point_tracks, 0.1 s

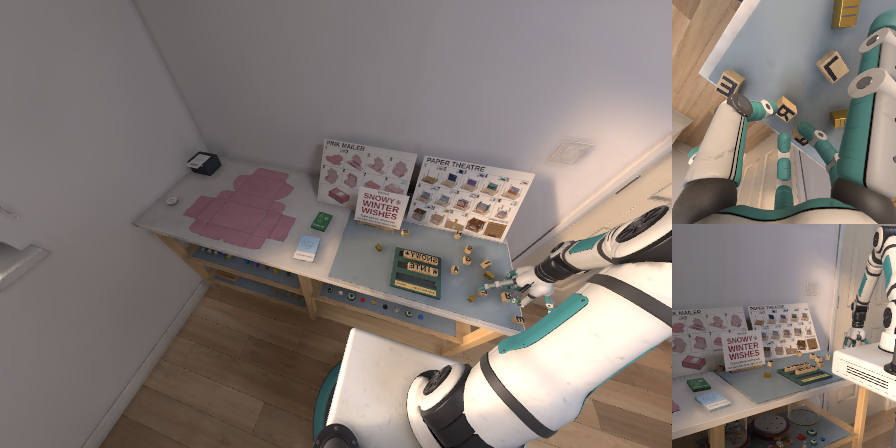R 625 244 788, 0 62 78, 42 -71 57, 35, tips 0 -26 147, 111 -36 131, 15 21 147, -15 21 146, -111 -36 131. Base. Camera 828, 0 -62 -78
0: (536.9, 277.6, 0.694)
1: (512.9, 299.5, 0.773)
2: (512.5, 285.5, 0.804)
3: (0.000, -0.026, 0.147)
4: (0.111, -0.036, 0.131)
5: (0.015, 0.021, 0.147)
6: (-0.015, 0.021, 0.146)
7: (-0.111, -0.036, 0.131)
base: (0.000, 0.000, 0.000)

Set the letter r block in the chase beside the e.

0: (536.9, 277.9, 0.695)
1: (512.9, 299.6, 0.773)
2: (512.6, 285.7, 0.804)
3: (0.000, -0.025, 0.147)
4: (0.113, -0.037, 0.129)
7: (-0.113, -0.037, 0.129)
